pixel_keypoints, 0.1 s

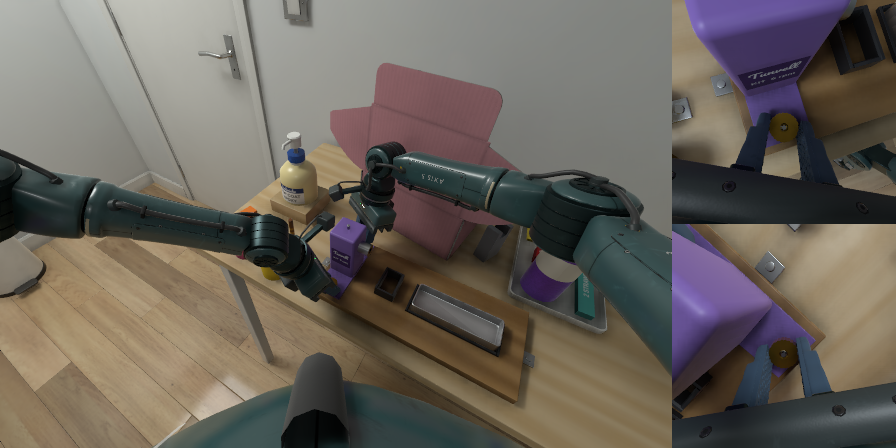R 59 40 667, -17 76 62, -40 -63 66, 26. L -14 120 583, 42 46 78, 50 61 -62, 28. Base. Head -3 44. Camera 535, 0 -72 -70

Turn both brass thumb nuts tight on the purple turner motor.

R534458508534534500515514501 L470568474505601499482576496 B500500500
